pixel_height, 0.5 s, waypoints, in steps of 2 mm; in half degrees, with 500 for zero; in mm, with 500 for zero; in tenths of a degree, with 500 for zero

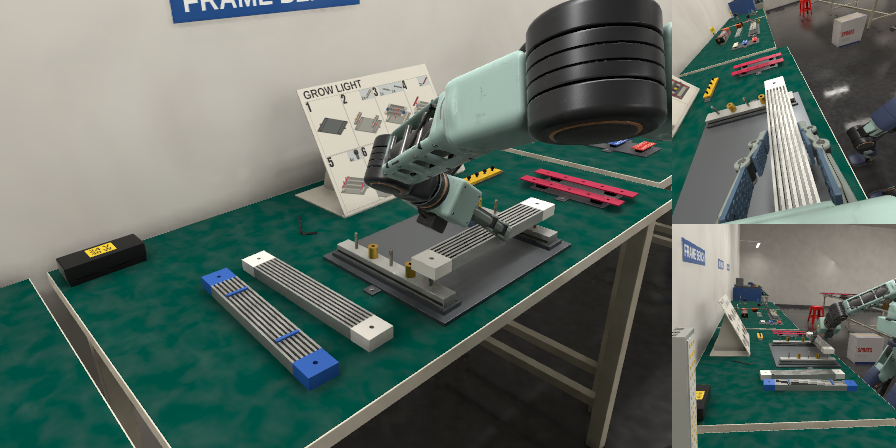R 239 410 832, 62 60 51, 63 -1 -77, 49. Base. Camera 1302, -2 43 90, 100 5 0

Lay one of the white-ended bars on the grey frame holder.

R485232438499502500489 B500500500
